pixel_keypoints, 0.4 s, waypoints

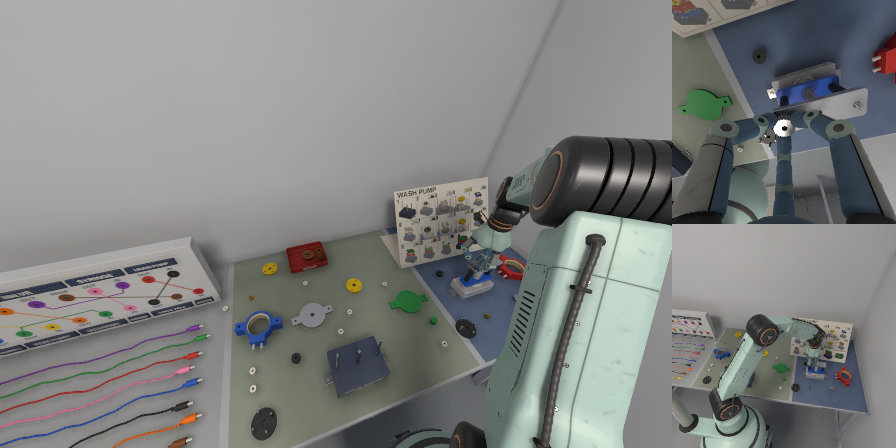R 445 121 708, 0 77 63, 88 30 -37, 20, tips 0 -18 146, 16 8 146, -15 9 146. Base. Camera 700, 0 -77 -64

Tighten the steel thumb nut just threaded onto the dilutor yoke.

R657513498637551501642560495t500508497i488496495m510492495 B500500500
